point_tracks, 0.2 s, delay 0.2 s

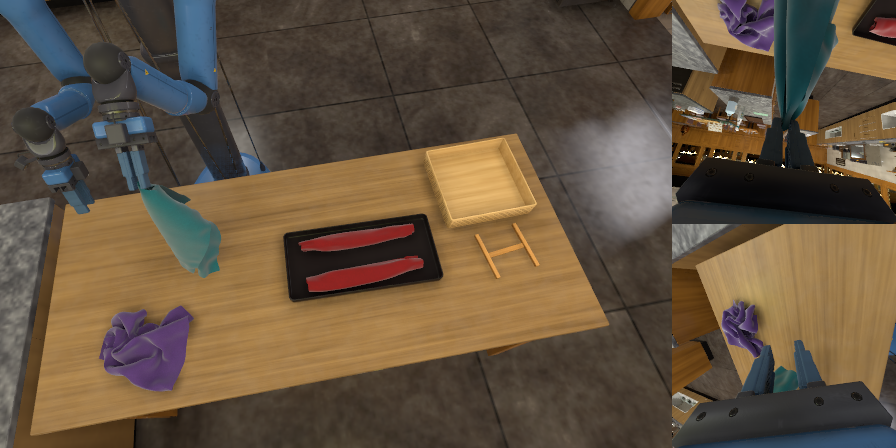R -653 -51 998, 8 76 64, -17 -62 77, 30. L -393 -82 766, 13 96 25, 99 -15 5, 11. Base. Camera 1121, -2 -44 -90
0: (58.4, 163.5, 0.921)
1: (80.4, 209.2, 0.979)
2: (86.7, 198.0, 1.017)
10: (121.7, 120.3, 0.737)
11: (145.9, 180.9, 0.767)
12: (130.1, 183.2, 0.765)
base: (0.000, 0.000, 0.000)

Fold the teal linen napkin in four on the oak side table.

0: (57.0, 165.6, 0.925)
1: (79.2, 210.7, 0.983)
2: (85.4, 199.4, 1.021)
10: (128.1, 123.0, 0.739)
11: (151.0, 183.5, 0.769)
12: (137.5, 185.3, 0.770)
